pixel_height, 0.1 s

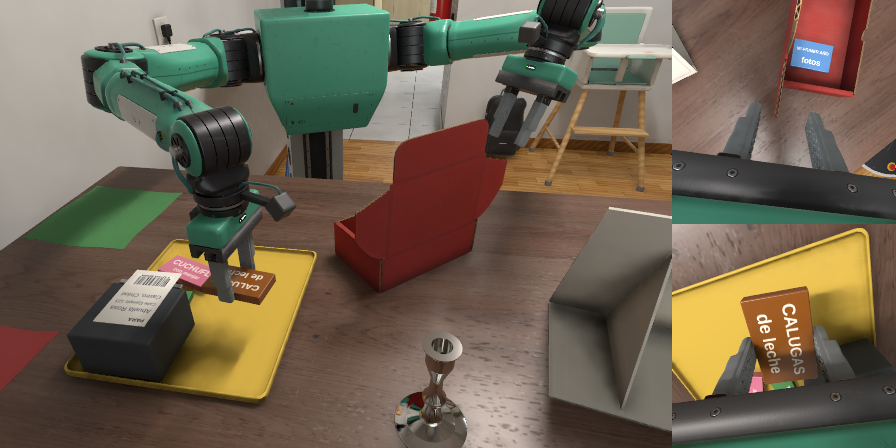R -150 398 482, -1 100 0, -30 -1 -96, 54. L 290 278 711, -35 91 -21, -53 0 85, 44. Base. Camera 504, -1 54 84, 100 2 0

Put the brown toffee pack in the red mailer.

R258251119501514500494 L508133226 B500500500
